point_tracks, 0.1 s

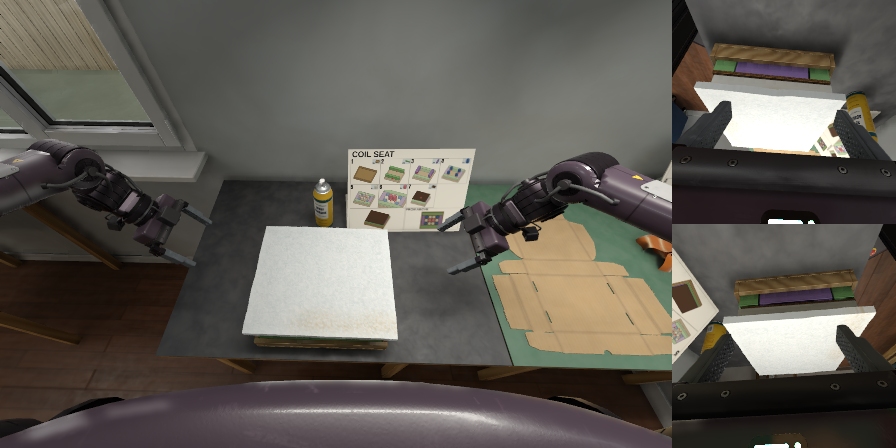R 272 57 634, -52 49 70, -3 81 -59, 110. L -340 43 644, 52 52 68, 3 -81 59, 110. Base. Head 0 54. Camera 816, 0 -59 -81
0: (494.3, 222.5, 0.550)
1: (441.6, 224.9, 0.672)
2: (453.6, 271.4, 0.596)
10: (147.8, 213.9, 0.563)
11: (205.5, 219.3, 0.683)
12: (187.2, 264.1, 0.606)
base: (0.000, 0.000, 0.000)
head: (-0.001, 0.936)

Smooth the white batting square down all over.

0: (494.2, 222.7, 0.550)
1: (441.6, 225.1, 0.672)
2: (453.6, 271.6, 0.596)
10: (147.9, 214.0, 0.563)
11: (205.6, 219.3, 0.683)
12: (187.3, 264.1, 0.606)
